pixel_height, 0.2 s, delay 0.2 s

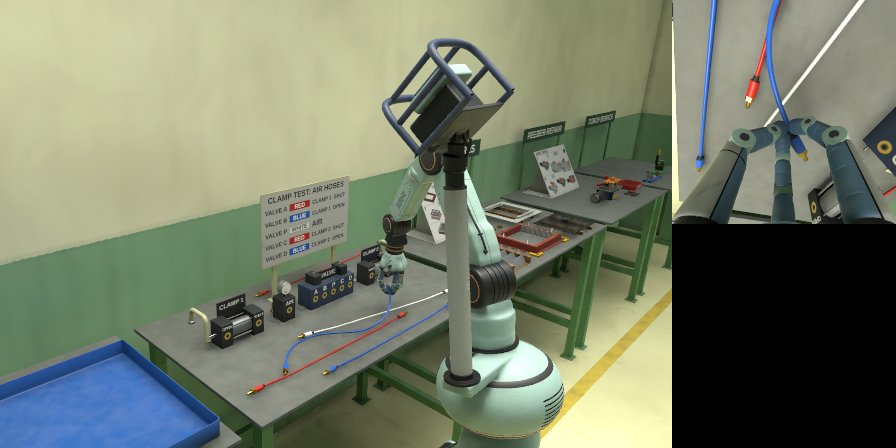R 219 852 1783, 0 100 4, -63 -4 78, 1, tips 0 -4 147, 11 8 146, -7 2 144. Base. Camera 932, 1 32 95, 100 -3 0

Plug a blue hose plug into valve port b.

R363294071501465501520t500523485i473482480m522489484
